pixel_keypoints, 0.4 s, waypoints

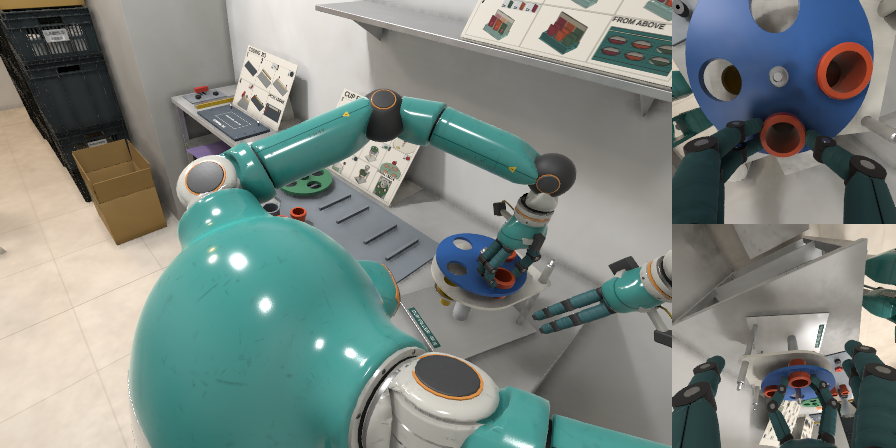R 416 148 644, -20 46 87, -93 19 -32, 126, tips 0 -75 145, 12 74 147, -12 74 147. L 339 103 757, -5 78 62, 96 -13 24, 42, tips 0 30 145, 12 -30 147, -12 -29 146. Base. Camera 748, 4 -78 -62

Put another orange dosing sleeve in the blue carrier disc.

R801595501t500500500i500499500m500500500 L686506500679569501651578499t500503500i500497500m500497500 B500500500
